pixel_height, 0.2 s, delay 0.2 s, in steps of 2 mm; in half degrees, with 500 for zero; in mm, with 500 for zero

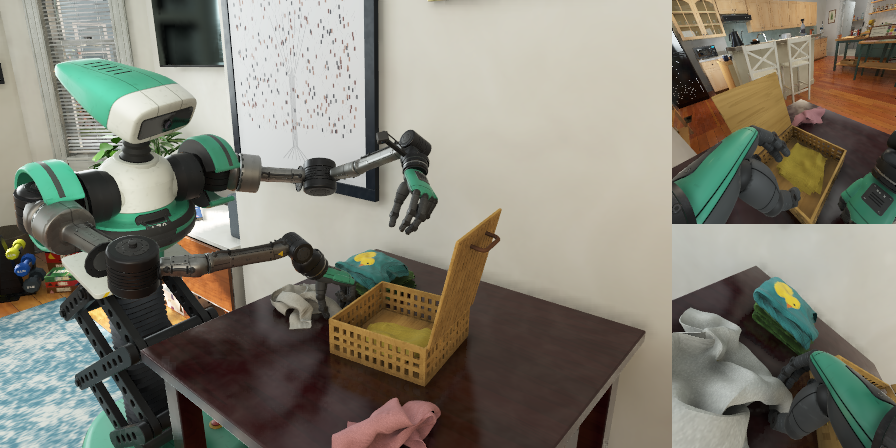R -18 597 1135, 4 100 0, 78 -3 63, 37, tips 15 19 124, 24 72 125, 6 71 125, -10 40 66, -22 39 60. L 133 381 1124, -43 86 -27, -39 9 91, 45, tips 15 -17 124, 24 -77 126, 6 -77 125, -10 -41 66, -22 -39 60. Camera 1352, -1 32 95, 100 3 0

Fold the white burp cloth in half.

R335308378500500500488t500506500i500494500m500494500r500500499l500500500 L399223486500500500499t500499500i500500500m500500500r500500500l500500499
